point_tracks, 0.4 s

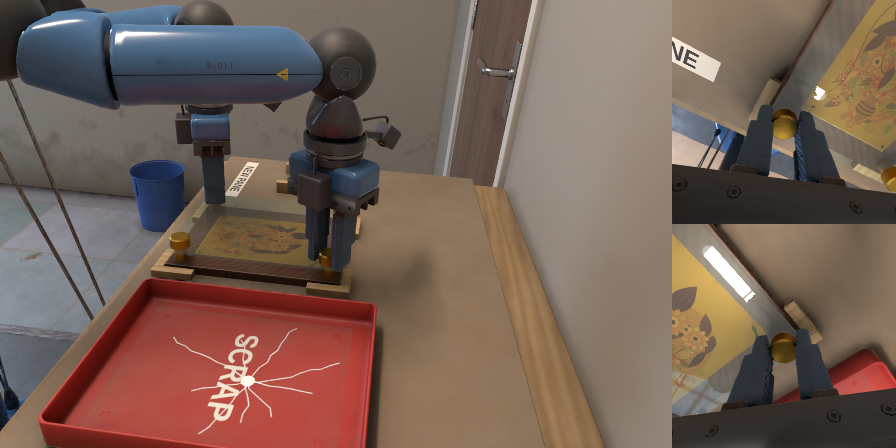R -8 34 649, -5 88 48, 82 31 -49, 24. L -178 -49 785, -5 88 47, 22 47 -85, 23. Base. Camera 401, 5 -88 -47
0: (333.3, 159.1, 0.592)
1: (313.8, 245.3, 0.660)
2: (343.3, 257.6, 0.638)
10: (208.7, 109.7, 0.729)
11: (214.1, 196.0, 0.767)
12: (213.4, 183.7, 0.804)
base: (0.000, 0.000, 0.000)

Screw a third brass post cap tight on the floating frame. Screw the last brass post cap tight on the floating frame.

0: (333.5, 159.4, 0.592)
1: (310.6, 243.9, 0.663)
2: (347.1, 259.4, 0.636)
10: (208.2, 109.9, 0.729)
11: (213.5, 197.9, 0.762)
12: (213.0, 182.2, 0.809)
